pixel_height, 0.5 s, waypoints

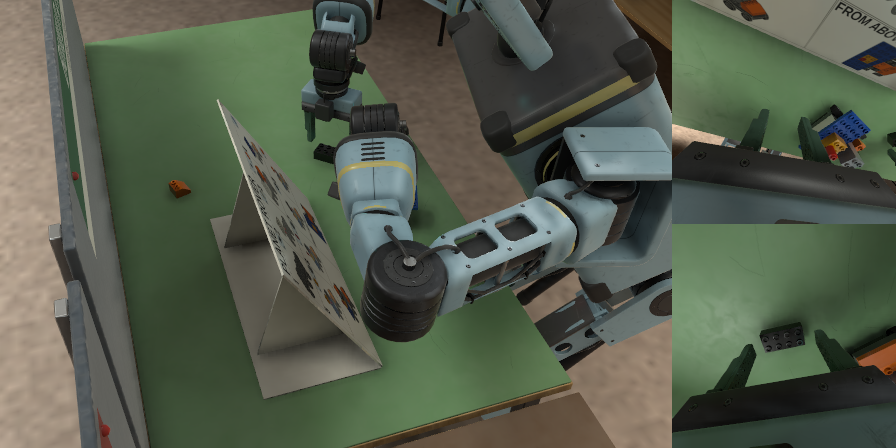R -2 935 1242, 1 100 0, 91 -1 -41, 83. L 90 873 934, 13 99 7, -43 -1 90, 41. Base. Camera 981, 0 69 73, 100 -1 0

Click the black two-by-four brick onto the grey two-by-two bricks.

R331139046 L384252093496542514500 B500500500
